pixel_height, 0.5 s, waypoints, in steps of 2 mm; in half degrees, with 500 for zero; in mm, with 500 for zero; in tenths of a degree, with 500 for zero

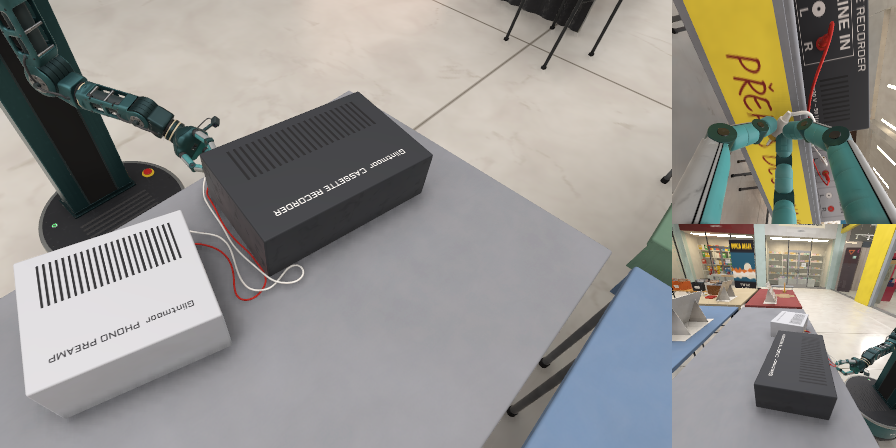R -259 796 795, 72 0 -69, -45 -76 -48, 5, tips 0 -17 152, 7 4 148, -6 4 149. Base. Camera 1563, 4 79 61, 100 -6 0

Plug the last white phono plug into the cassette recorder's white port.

R215162388500500500525t500535477i471483471m529483471 B500500500
